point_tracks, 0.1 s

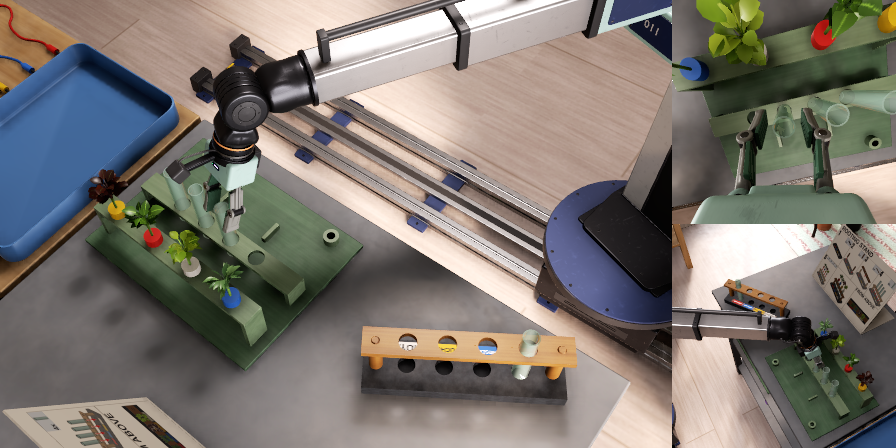R -186 -18 1276, -22 71 67, -62 -63 46, 44. Base. Camera 1164, -5 -56 -83
0: (230.1, 155.3, 1.195)
1: (231.6, 224.2, 1.261)
2: (209.7, 199.7, 1.291)
base: (0.000, 0.000, 0.000)

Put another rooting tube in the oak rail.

0: (229.9, 155.3, 1.195)
1: (224.5, 216.4, 1.271)
2: (216.3, 207.3, 1.281)
